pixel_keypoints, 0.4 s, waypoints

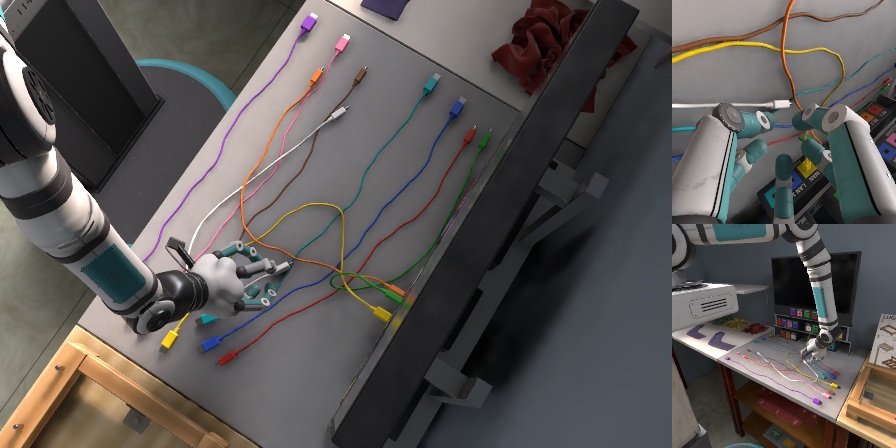R -133 90 1208, 55 -9 83, 83 14 -54, 37, tips 0 -26 146, 25 -8 146, 16 21 146, -16 21 146, -25 -8 146. Base. Camera 1274, 1 -22 -98

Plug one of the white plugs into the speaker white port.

R391587546422565543449573542t500500500i500500500m500500500r500500500l500500500 B500500500
